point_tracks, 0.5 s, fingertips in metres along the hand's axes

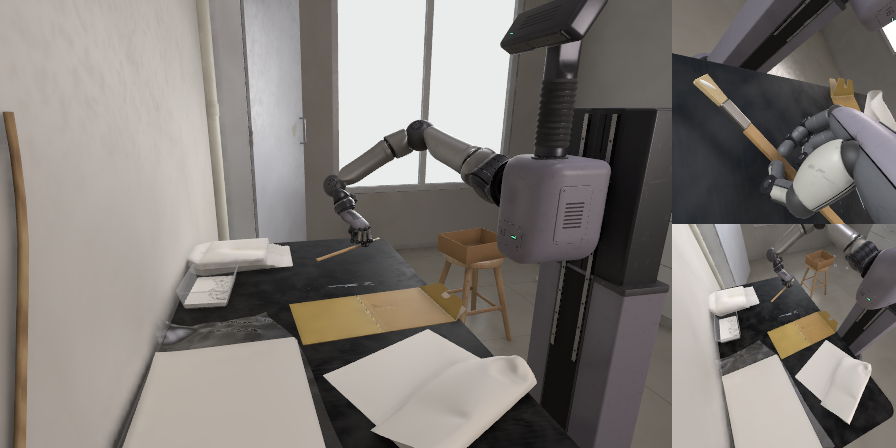R 73 69 1231, 1 96 27, 70 19 -69, 0, tips 15 29 90, 16 48 91, 5 37 56, -8 34 51. Camera 439, -1 -96 -28
0: (359.7, 207.3, 1.198)
1: (356.7, 245.3, 1.238)
2: (361.8, 246.9, 1.224)
3 thumb: (0.015, 0.029, 0.090)
4 index: (0.016, 0.048, 0.091)
5 middle: (0.005, 0.037, 0.056)
6 ring: (-0.008, 0.034, 0.051)

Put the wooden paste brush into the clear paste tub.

0: (348.5, 193.3, 1.168)
1: (345.6, 233.6, 1.201)
2: (349.0, 235.1, 1.183)
3 thumb: (0.016, 0.035, 0.088)
4 index: (0.017, 0.042, 0.089)
5 middle: (0.005, 0.037, 0.054)
6 ring: (-0.008, 0.034, 0.048)
